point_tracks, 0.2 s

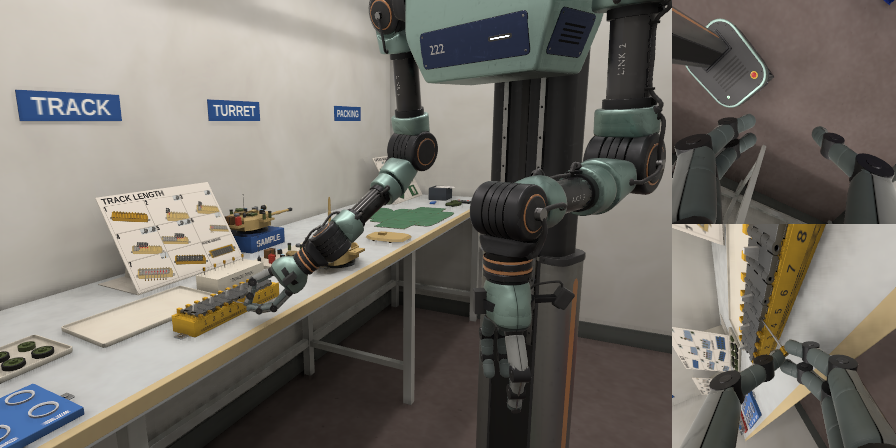R -194 184 1103, -78 61 12, 62 76 18, 0, tips 0 -7 145, 12 9 146, -12 3 145. L 227 211 639, 6 97 22, -6 22 -97, 62, tips 0 40 146, 12 -39 147, -12 -39 147. Base. Camera 441, -3 -98 -20
0: (291.0, 271.5, 1.089)
1: (248.1, 299.5, 1.101)
2: (253.8, 305.8, 1.105)
3: (0.000, -0.007, 0.145)
4: (0.012, 0.009, 0.146)
5: (-0.012, 0.003, 0.145)
10: (505.9, 296.6, 0.613)
11: (513.8, 398.6, 0.599)
12: (496.1, 365.4, 0.679)
13: (0.000, 0.040, 0.146)
14: (0.012, -0.039, 0.147)
15: (-0.012, -0.039, 0.147)
base: (0.000, 0.000, 0.000)

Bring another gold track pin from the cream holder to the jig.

0: (287.3, 270.7, 1.094)
1: (244.7, 298.7, 1.107)
2: (250.4, 305.0, 1.110)
3: (0.000, -0.002, 0.142)
4: (0.012, 0.000, 0.143)
5: (-0.012, 0.001, 0.144)
10: (505.8, 296.6, 0.613)
11: (513.6, 398.5, 0.599)
12: (496.0, 365.5, 0.678)
14: (0.012, -0.038, 0.147)
15: (-0.012, -0.038, 0.147)
